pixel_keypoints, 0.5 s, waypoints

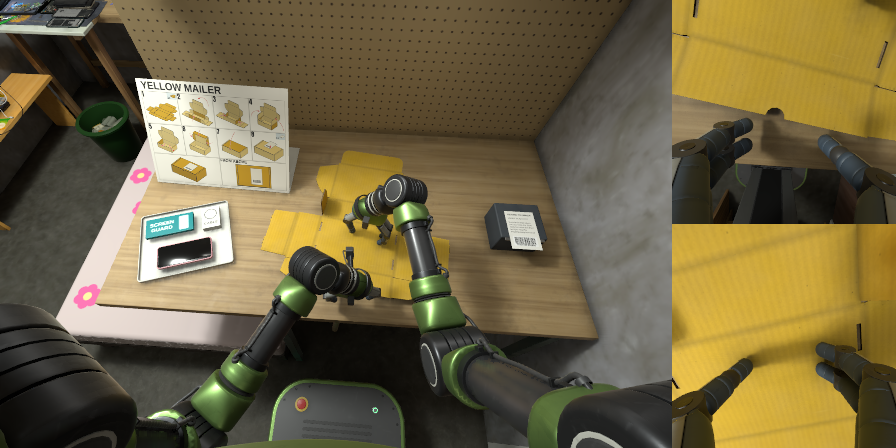R 86 27 930, 1 51 86, 94 28 -18, 66, tips 0 -42 145, 12 41 147, -12 41 146. L 37 176 817, 3 39 92, 100 4 -5, 68, tips 0 45 146, 12 -41 147, -12 -41 146. Base. Camera 829, 0 -52 -86

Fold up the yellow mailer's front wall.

R533485513517513510542525512t500501500i500500501m500499502 L513593508532590516499587519t500497500i500500499m500500500 B500500500
